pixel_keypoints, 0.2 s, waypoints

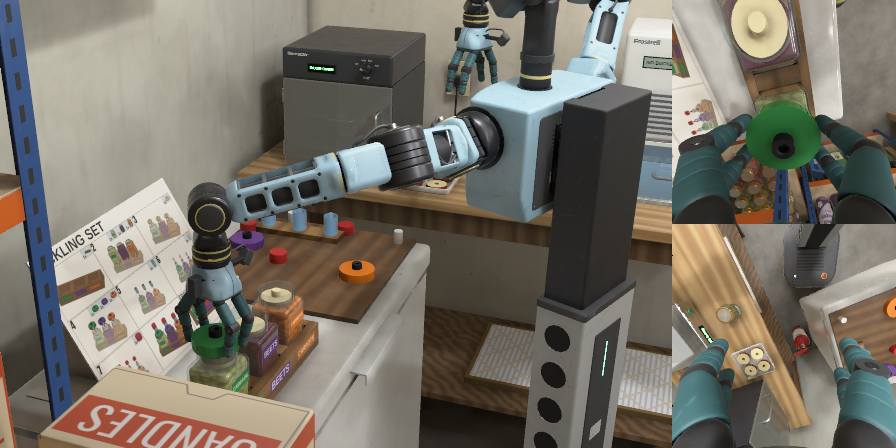R 320 -333 2158, 0 92 39, -68 29 -67, 112, tips 19 -66 131, 19 66 131, -19 66 131, -19 -66 131. L -192 180 1467, 0 92 40, 82 23 -53, 63, tips 19 39 131, 19 -40 131, -19 -40 131, -19 39 131. Base. Camera 905, 0 -92 -40

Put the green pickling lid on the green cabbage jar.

R637212500650281500618296500 L377580505397689508365670502t500493499i500513499m500512499r500487499 B500500500
